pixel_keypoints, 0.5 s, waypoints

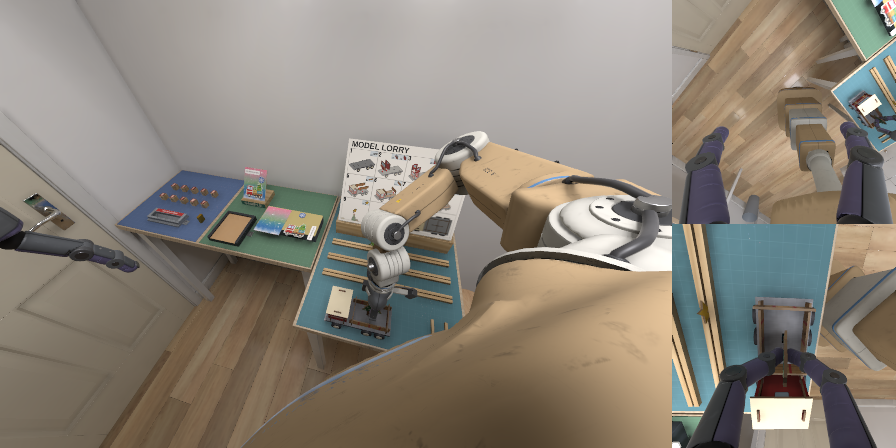R 103 237 628, -1 68 73, -23 71 -67, 0, tips 0 -6 146, 0 8 146. L -344 87 274, 0 67 74, 81 -44 39, 126, tips 0 75 146, 0 -74 147. Base. Head -36 48. Camera 1569, 0 -67 -75

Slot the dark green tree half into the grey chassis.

R542594506t500512494i500482491 L112511501 B500500500 E500500
